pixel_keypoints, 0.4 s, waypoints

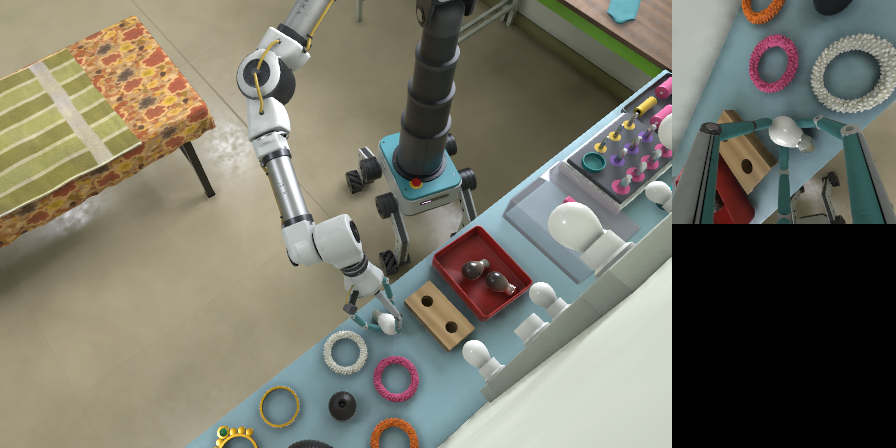R 121 226 1196, 40 68 61, -59 -31 74, 41, tips 0 -28 199, 23 13 199, -23 14 200. Base. Camera 1194, -4 -47 -88

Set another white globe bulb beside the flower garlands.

R533598501562656498542636503t500495500i505503500m496503500 B500500500
